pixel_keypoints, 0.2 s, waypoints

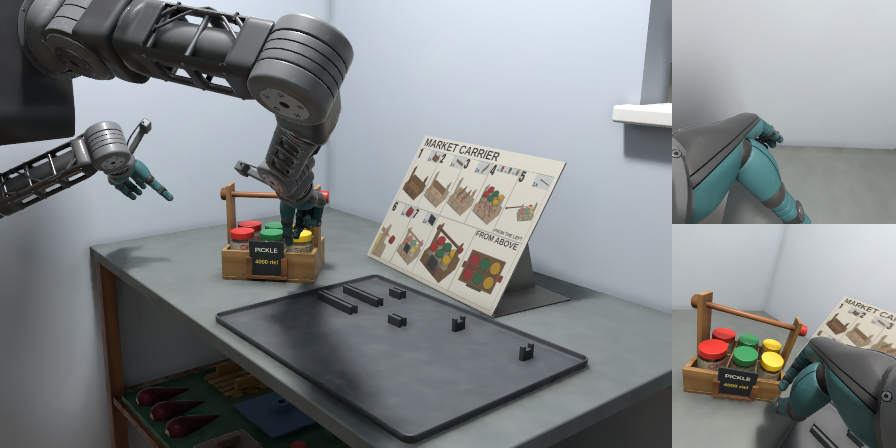R -80 23 1351, -17 84 52, 45 -40 80, 4, tips 15 33 124, 16 61 126, 7 43 74, -10 40 66. L -394 -70 1550, 50 56 66, 69 20 -70, 96, tips 15 12 123, 21 -106 124, 4 -106 125, -12 -107 122. Base. Camera 474, 0 -97 -25

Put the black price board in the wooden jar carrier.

R487438437468530434479524437t500500500i500500500m500500500r500500500 L279398500331456502306443499t500500500i500500500m500501501r499500500 B500500500
